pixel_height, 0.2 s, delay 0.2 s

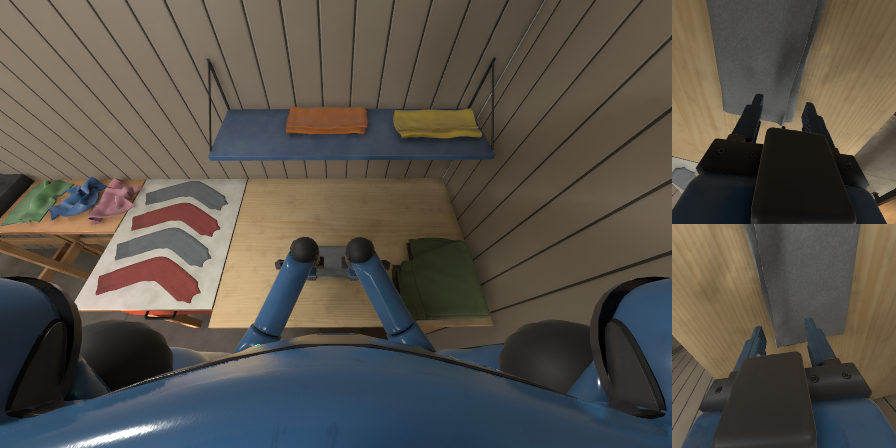R 63 769 289, 0 99 14, 0 -14 99, 57. L -85 769 290, 0 99 14, 0 14 -99, 57. Base. Head 0 58. Camera 829, 0 85 53, 100 0 0

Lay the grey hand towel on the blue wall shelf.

R352269046 L312269046 B500500500
